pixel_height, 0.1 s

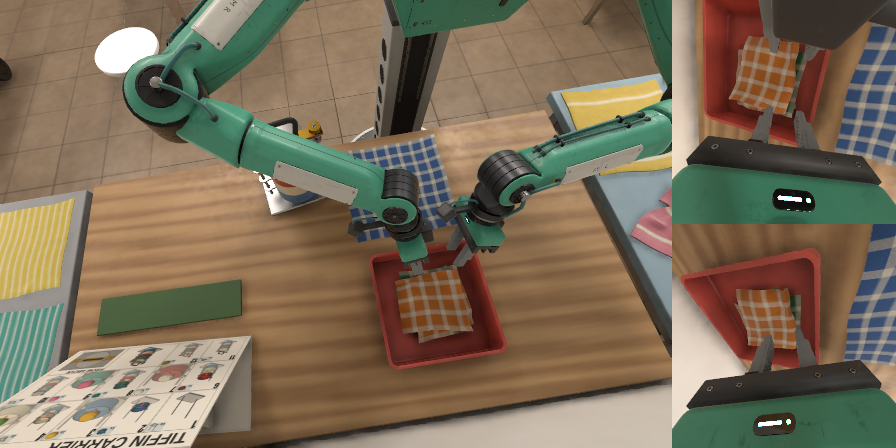R 127 651 159, 27 91 -30, -12 34 93, 32. L 217 654 177, -17 92 -36, -13 34 93, 32. Base. Camera 763, -6 93 36, 100 6 0

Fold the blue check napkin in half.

R413255112500498501500 L456237111500500500500
